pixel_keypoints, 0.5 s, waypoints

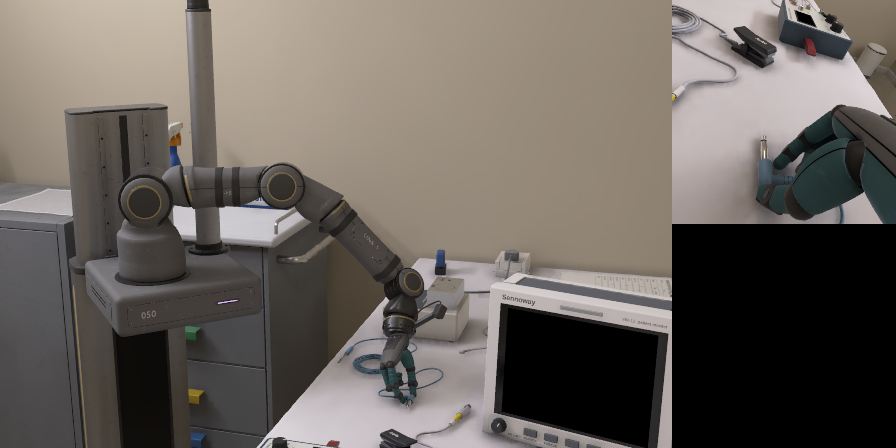R 135 321 1714, 34 94 -3, -68 22 -70, 9, tips 12 25 104, 13 56 105, 5 37 62. Camera 739, -1 -97 -24

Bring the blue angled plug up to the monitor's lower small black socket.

R548664501574751499567757503t500507500i501491500m500500500
